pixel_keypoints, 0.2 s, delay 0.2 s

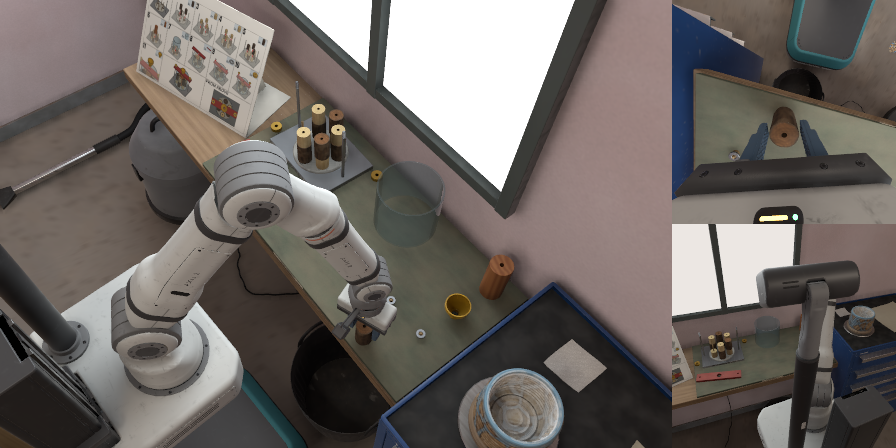R 60 219 1316, -1 54 84, -85 -45 28, 45. Base. Camera 1285, 0 -55 -84

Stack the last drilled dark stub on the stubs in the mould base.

R530616500539663501516644499
